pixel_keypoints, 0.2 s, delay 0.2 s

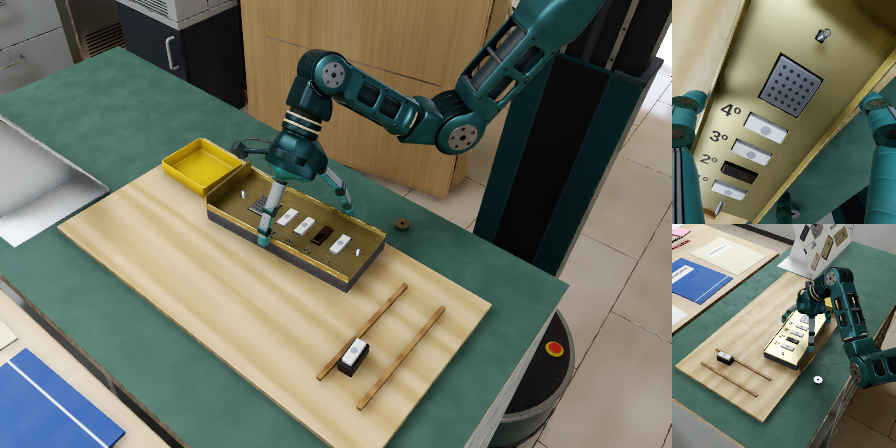R -68 -26 1009, -4 71 70, 55 -57 61, 148, tips 0 -91 149, 77 45 150, -78 45 149. Base. Camera 1591, 4 -71 -70

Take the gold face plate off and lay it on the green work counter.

R460395500433516504485442496t500512504i482490507m516491507
